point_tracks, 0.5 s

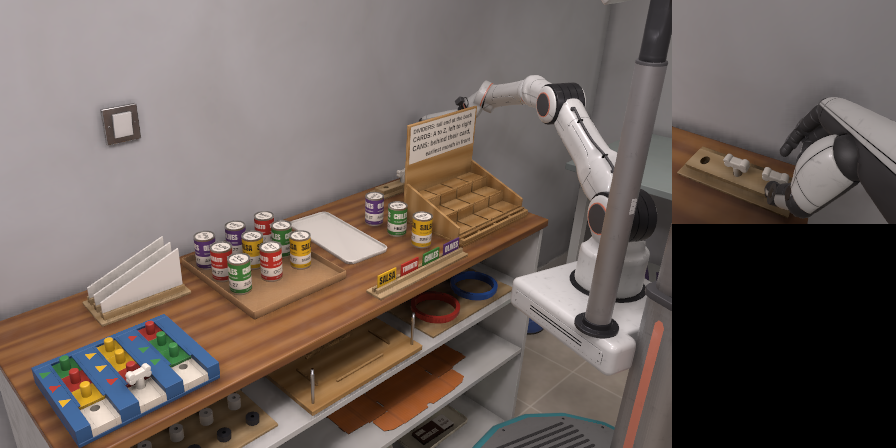R 283 -227 2136, -39 91 16, -65 -39 65, 27, tips 22 33 176, 22 101 178, 9 62 105, -14 57 94, -30 55 85. Base. Camera 820, 0 -90 -44
0: (434.4, 122.0, 2.117)
1: (424.7, 157.6, 2.121)
2: (414.4, 153.1, 2.151)
3: (0.022, 0.033, 0.176)
4: (0.022, 0.101, 0.178)
5: (0.009, 0.062, 0.105)
6: (-0.014, 0.057, 0.094)
7: (-0.030, 0.055, 0.085)
base: (0.000, 0.000, 0.000)

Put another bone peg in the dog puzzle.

0: (434.1, 123.8, 2.119)
1: (424.3, 159.3, 2.122)
2: (414.1, 154.8, 2.153)
3: (0.021, 0.032, 0.177)
4: (0.021, 0.100, 0.178)
5: (0.008, 0.062, 0.105)
